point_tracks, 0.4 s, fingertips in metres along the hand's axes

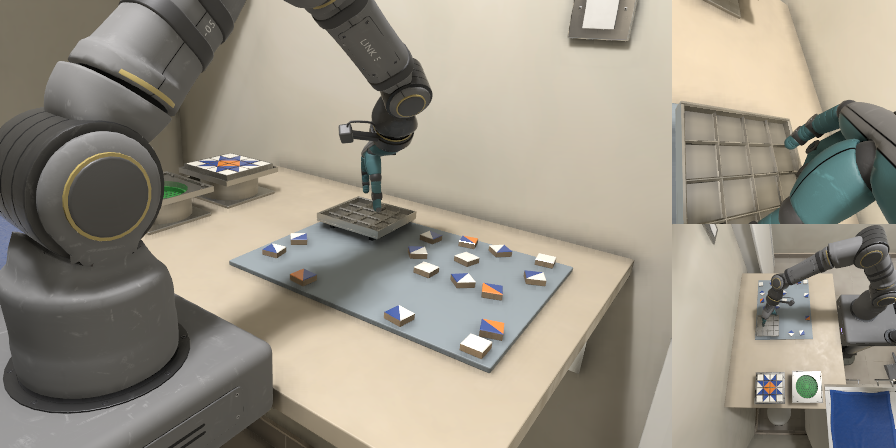R 59 -47 884, -3 93 37, -14 -37 92, 55, tips 13 -8 104, 13 83 105, 5 37 62. Base. Camera 346, 3 -93 -36
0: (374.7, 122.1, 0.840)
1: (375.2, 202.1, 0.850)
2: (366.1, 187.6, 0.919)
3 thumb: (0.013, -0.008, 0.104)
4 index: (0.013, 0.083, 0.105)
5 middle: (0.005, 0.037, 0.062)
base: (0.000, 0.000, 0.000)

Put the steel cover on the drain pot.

0: (374.2, 133.8, 0.846)
1: (373.6, 211.3, 0.863)
2: (366.7, 199.6, 0.917)
3 thumb: (0.013, 0.004, 0.096)
4 index: (0.013, 0.073, 0.095)
5 middle: (0.005, 0.036, 0.063)
base: (0.000, 0.000, -0.001)
